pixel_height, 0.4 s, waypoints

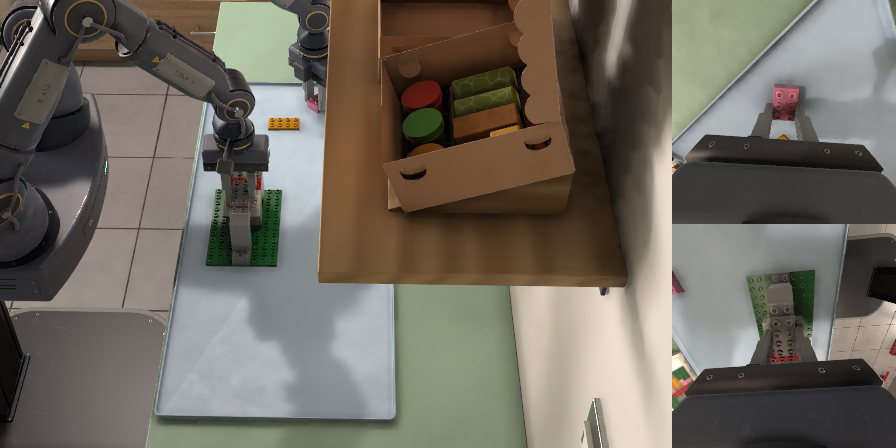R -177 1336 1350, 0 100 0, -100 0 2, 30. L -48 1424 1711, 0 100 0, 70 -1 -71, 31. Base. Camera 1449, 0 72 69, 100 1 0

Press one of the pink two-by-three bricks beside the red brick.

R239196104500500500470 L315099026500500500470 B500500500
